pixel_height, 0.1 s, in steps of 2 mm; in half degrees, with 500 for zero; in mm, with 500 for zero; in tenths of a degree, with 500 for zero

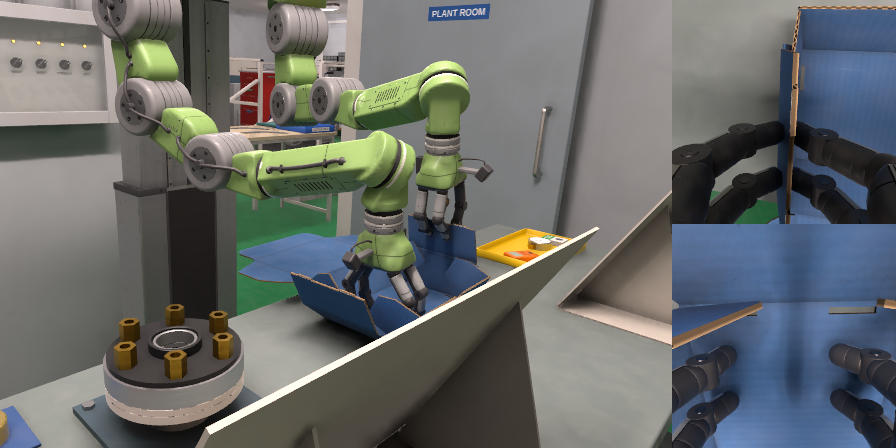R 96 370 790, 8 99 8, -76 1 65, 62, tips 19 -39 146, 18 38 144, -18 42 146, -18 -42 147. L 204 265 928, 10 99 12, -63 16 -76, 0, tips 18 9 144, 18 -7 143, -18 -7 144, -18 9 144. Base. Camera 1269, 1 27 96, 100 -5 0

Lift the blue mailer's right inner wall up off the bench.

R380322440503499500507t500498501i500504503m500500500r500500500 L440230502499500500501t500500500i500500499m500500499r500500499
